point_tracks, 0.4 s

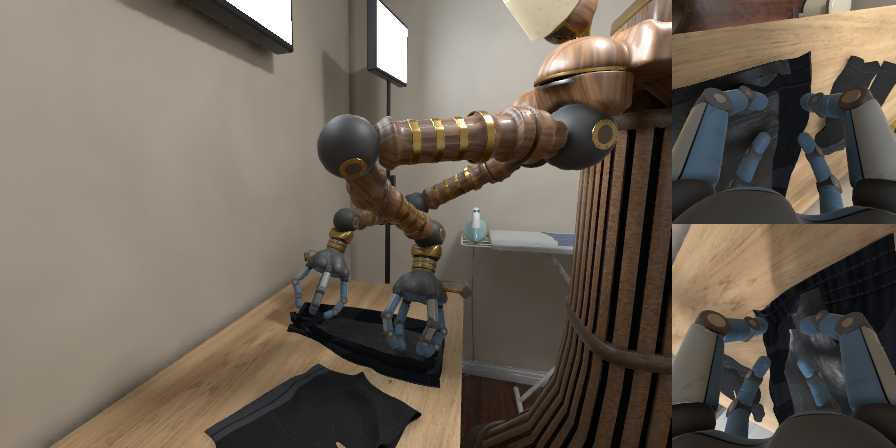R -65 246 1037, -34 91 -24, 93 35 1, 66, tips 0 -43 179, 42 0 179, 0 42 179, -42 0 179. L 178 287 836, -23 92 -32, 32 -24 -92, 66, tips 0 43 179, 43 0 179, 0 -43 179, -43 0 179. Camera 465, -2 -99 -16
0: (327.1, 268.6, 1.065)
1: (299.2, 301.8, 1.036)
2: (326.5, 312.1, 1.037)
3: (0.000, -0.043, 0.179)
4: (0.042, 0.000, 0.179)
5: (0.000, 0.042, 0.179)
6: (-0.042, 0.000, 0.179)
10: (418.3, 294.3, 0.874)
11: (420.1, 345.6, 0.796)
12: (401.3, 342.8, 0.875)
13: (0.000, 0.043, 0.179)
14: (0.043, 0.000, 0.179)
15: (0.000, -0.043, 0.179)
16: (-0.043, 0.000, 0.179)

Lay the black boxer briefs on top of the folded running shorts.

0: (318.1, 273.4, 1.038)
1: (289.1, 307.7, 1.010)
2: (317.1, 318.3, 1.010)
4: (0.043, 0.000, 0.179)
6: (-0.043, 0.000, 0.179)
10: (414.4, 301.0, 0.844)
11: (415.7, 355.1, 0.766)
12: (396.4, 351.0, 0.846)
16: (-0.044, 0.000, 0.180)
